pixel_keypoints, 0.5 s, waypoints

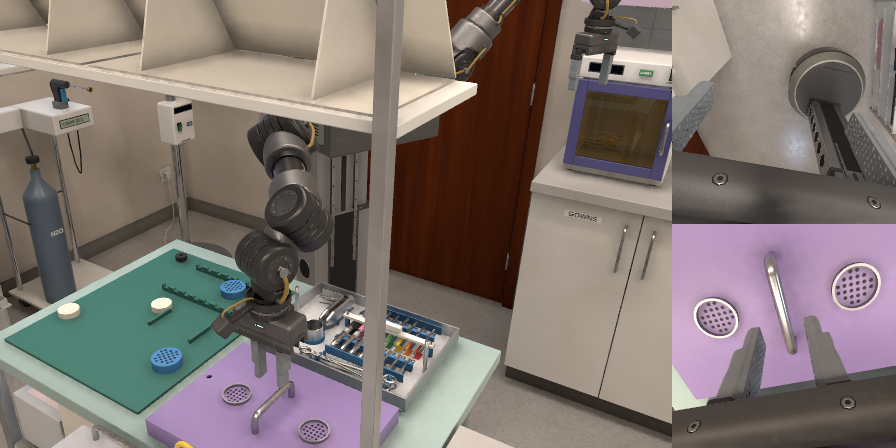R -103 240 983, -1 90 43, -85 -24 47, 34. L 627 -352 1518, -1 90 43, -83 23 -51, 110. Base. Camera 760, 1 -90 -43

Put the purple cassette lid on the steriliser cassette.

R433633502 L759216501 B500500500
